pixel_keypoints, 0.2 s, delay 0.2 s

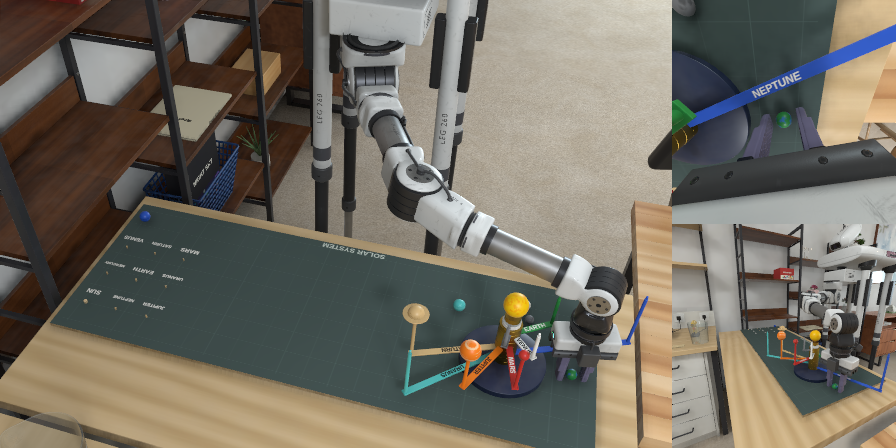R 440 278 1290, -1 75 66, 100 5 -4, 34. Base. Camera 1086, 0 -75 -66

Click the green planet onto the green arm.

R749659500728721499739721500 B500500500
